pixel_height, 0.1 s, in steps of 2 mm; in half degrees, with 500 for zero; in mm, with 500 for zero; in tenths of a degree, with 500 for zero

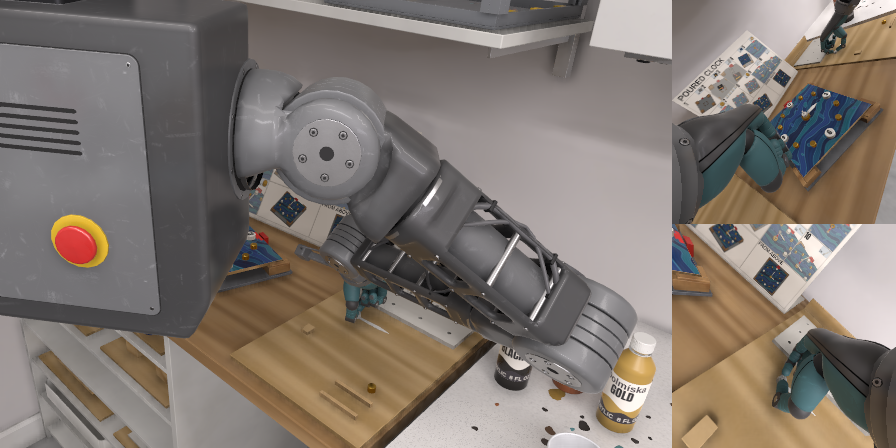R 80 613 860, 0 100 0, 44 0 90, 3, tips 18 32 107, 19 55 109, 6 43 73, -10 40 65. L -364 488 1062, 0 100 1, -96 0 -28, 0, tips 21 -44 80, 18 -48 125, 7 -44 74, -10 -40 66. Base. Camera 1522, 3 45 89, 100 -6 0

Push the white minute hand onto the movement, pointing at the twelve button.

R358314455500500500498t499501498i501493496m500500499r500500499 L138192517t500500500i500500500m500500500r500500501 B500500500
